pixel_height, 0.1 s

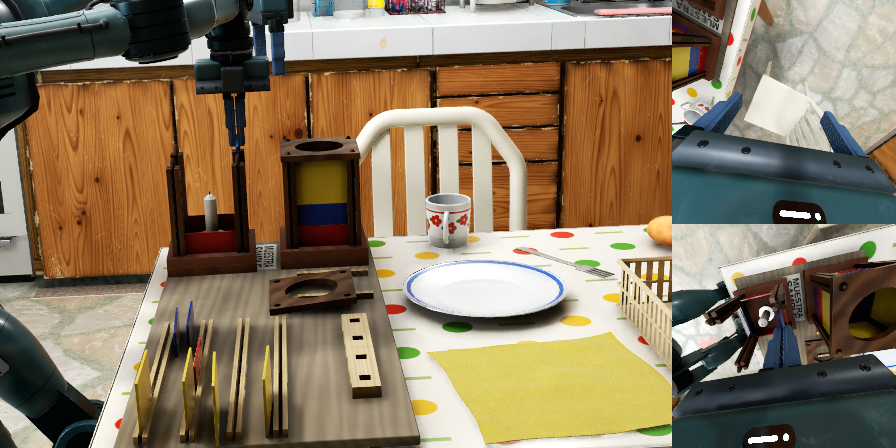R -163 328 1571, 0 100 0, 100 0 9, 1. L -125 253 1836, 1 100 0, -31 0 95, 110. Base. Camera 532, -1 29 96, 100 3 0

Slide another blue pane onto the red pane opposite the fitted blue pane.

R236139201500500500499 B500500500
